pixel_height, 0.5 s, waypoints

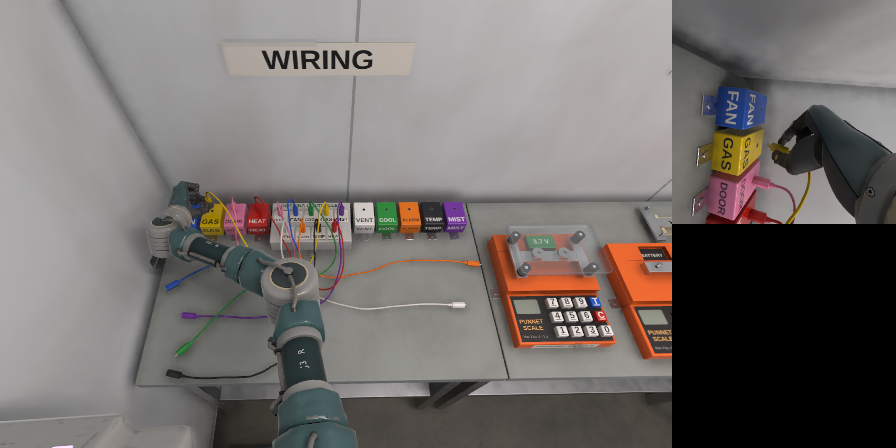R -330 820 599, 50 63 59, -72 -7 69, 3, tips 17 33 125, 16 57 126, 7 45 63, -10 43 56, -22 42 51. Base. Camera 910, 1 84 54, 100 -1 0

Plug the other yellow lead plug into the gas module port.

R206204080495500490497t499511496i501489496m500500500r500500500l500500500 B500500500
